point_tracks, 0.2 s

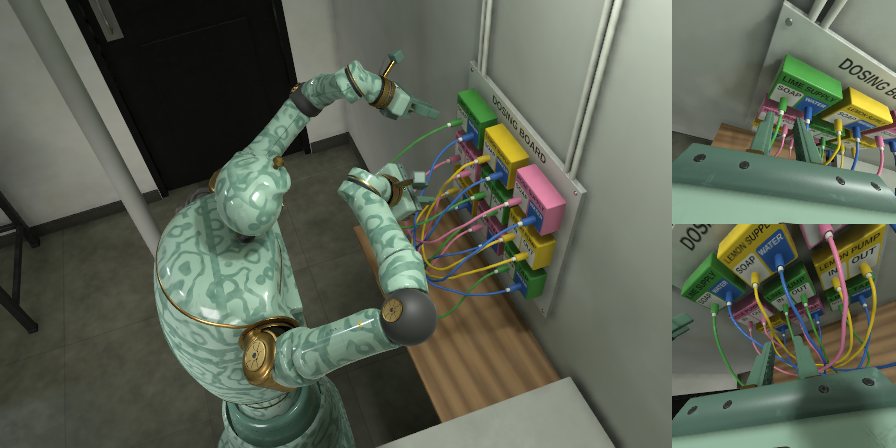R 194 -67 1297, 69 -1 72, 35 88 -32, 27. L 218 -263 1393, 86 21 47, 30 53 -79, 27. Camera 1423, -11 -64 -76
0: (389.6, 190.7, 1.211)
1: (420.0, 182.9, 1.305)
2: (428.6, 201.7, 1.289)
10: (386.5, 93.8, 1.337)
11: (433.0, 113.8, 1.375)
12: (424.4, 106.1, 1.412)

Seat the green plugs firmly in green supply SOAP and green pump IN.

0: (402.2, 188.2, 1.253)
1: (432.5, 181.5, 1.345)
2: (441.0, 199.5, 1.328)
10: (389.4, 94.7, 1.346)
11: (435.7, 114.9, 1.382)
12: (427.2, 107.3, 1.420)
